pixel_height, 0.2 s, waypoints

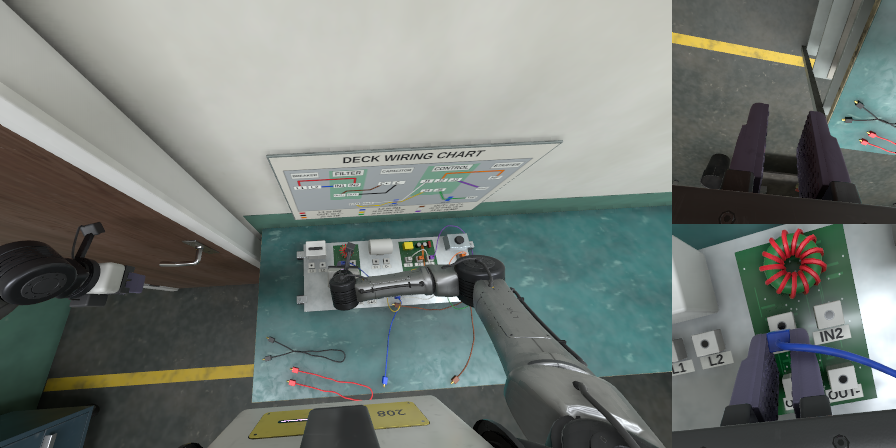R 23 770 138, 1 86 52, 100 0 -1, 13. L -458 514 55, 0 100 0, 100 0 7, 24. Base. Head -4 69. Camera 851, 0 93 36, 100 0 0

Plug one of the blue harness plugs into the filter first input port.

R341265077502492500488 L129283337 B500499500
